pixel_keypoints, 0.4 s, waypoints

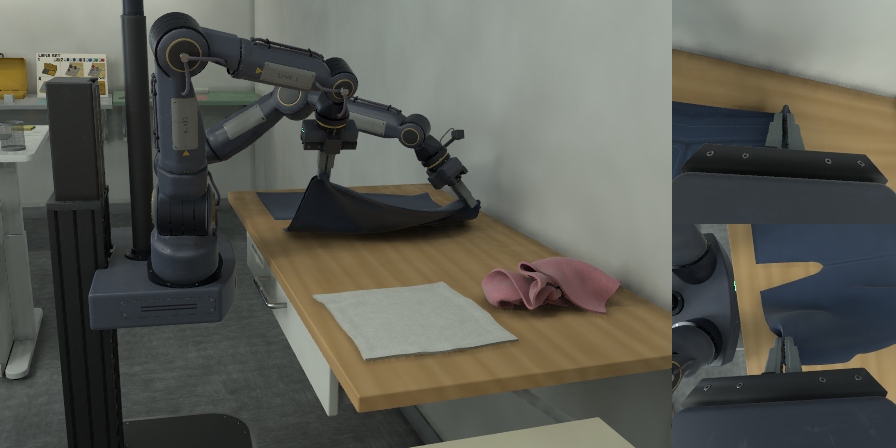R -26 -111 1489, -13 76 64, 97 -4 24, 3. L 327 -53 1688, 63 76 17, 26 0 -97, 5. Base. Camera 1354, 3 -96 -28

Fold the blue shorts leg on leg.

R488320530477394523490393524 L601403510632458507629459503 B500500500
